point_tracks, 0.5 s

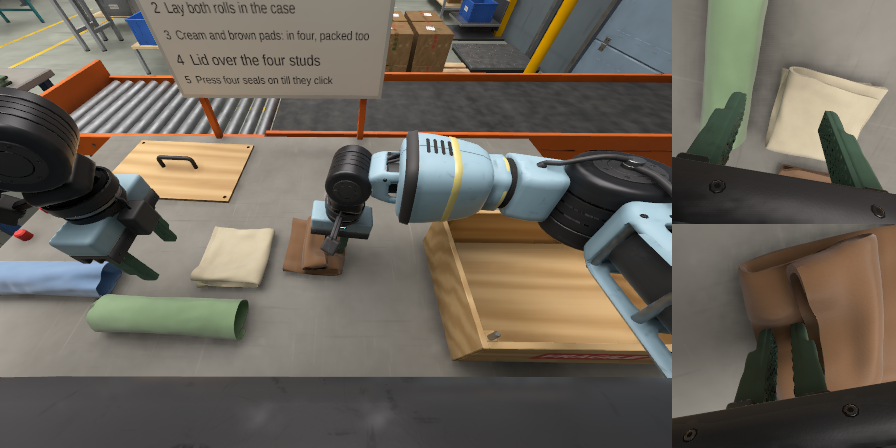R -1 51 533, -11 60 79, -99 -11 -6, 13. L -286 48 386, 0 59 81, 1 -81 59, 60. Base. Head 0 53. Camera 480, 0 -60 -80
0: (342.0, 211.4, 0.438)
1: (342.0, 246.5, 0.534)
2: (327.3, 245.0, 0.532)
10: (97.2, 203.8, 0.289)
11: (167.3, 232.3, 0.410)
12: (145.0, 276.2, 0.362)
base: (0.000, 0.000, 0.000)
head: (0.001, 0.925)

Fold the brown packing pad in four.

0: (333.2, 212.4, 0.443)
1: (342.2, 247.6, 0.538)
2: (318.8, 245.9, 0.537)
10: (97.8, 203.7, 0.290)
11: (167.6, 232.2, 0.410)
12: (145.3, 276.0, 0.363)
